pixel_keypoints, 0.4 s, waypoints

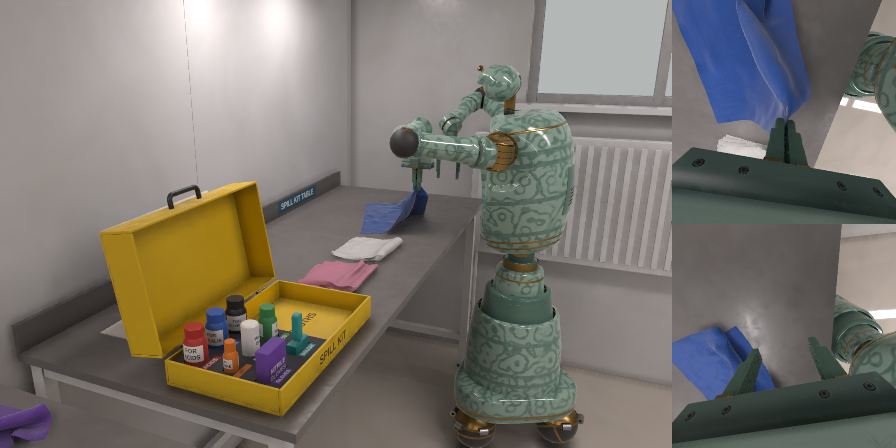R 463 -201 2410, 0 96 29, 96 8 -27, 65. L 295 -136 2123, 0 95 30, 90 13 -42, 3. Base. Camera 667, -1 -96 -30

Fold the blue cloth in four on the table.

R611384500 L582401479582451480578450478 B500500500
